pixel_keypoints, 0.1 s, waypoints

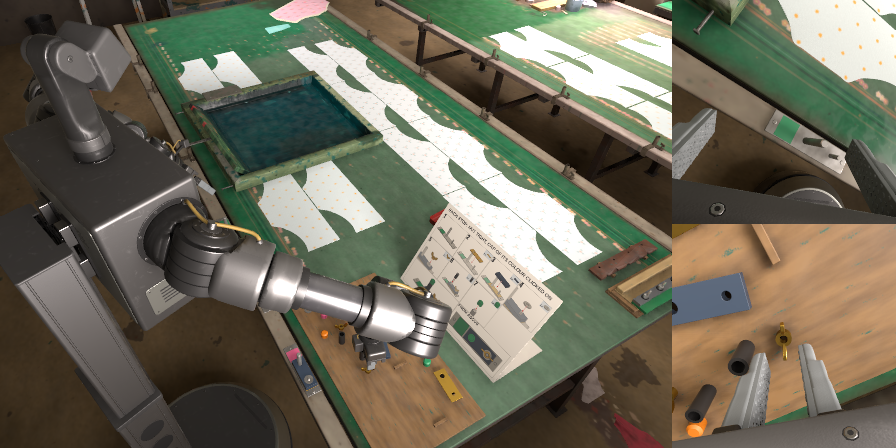R 88 361 1246, 0 72 70, 22 68 -70, 26. L -457 -129 1595, 48 44 76, 71 32 -63, 110. Base. Camera 1960, -1 -71 -70

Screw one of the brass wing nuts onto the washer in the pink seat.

R533677526530703522532722527 L340414500 B499500500
